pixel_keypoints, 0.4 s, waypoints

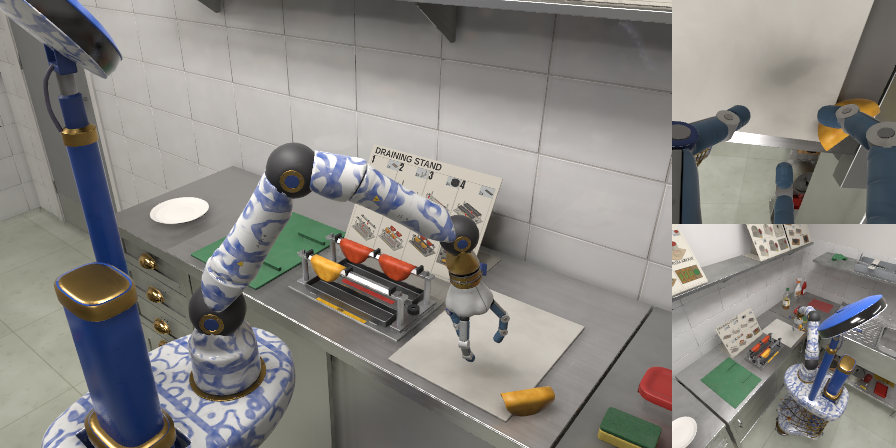R 283 236 1236, 23 86 45, 52 28 -80, 69, tips 0 -43 147, 37 21 146, -37 22 147. Base. Camera 1816, -4 -88 -47

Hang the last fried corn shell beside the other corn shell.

R689665435686718442706766425t500500500i499500500m500500500
